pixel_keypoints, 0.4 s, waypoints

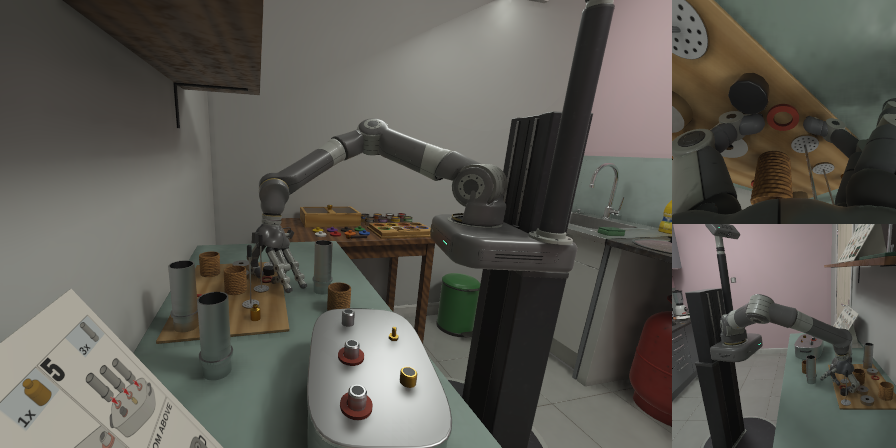R -215 172 969, -10 99 12, 80 15 -58, 48, tips 0 -36 157, 30 124 157, 0 35 160, -30 124 157. Base. Camera 419, 4 -97 -24

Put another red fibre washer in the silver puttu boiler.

R433526501425579493436584507t500511501i500500500m500489501r500500500 B500500500
